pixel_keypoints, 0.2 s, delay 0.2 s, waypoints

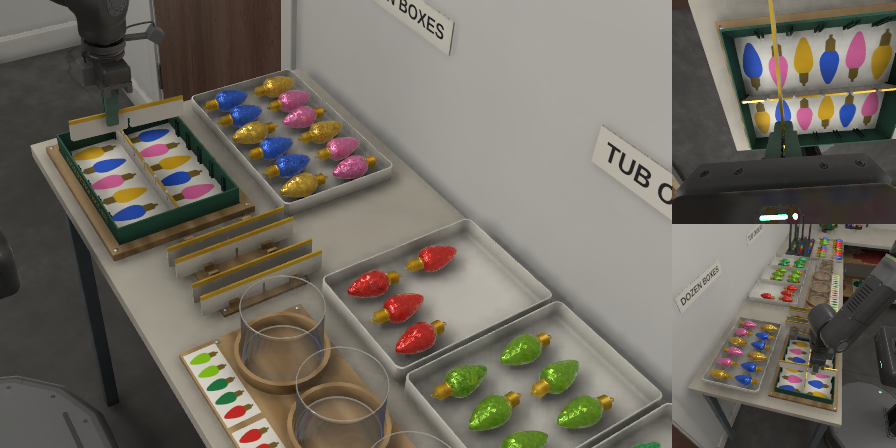R -389 -185 1494, -8 77 63, 53 57 -63, 2. Base. Camera 1722, 4 -75 -66

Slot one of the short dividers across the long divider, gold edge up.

R264247518267334516271342518 B500501500
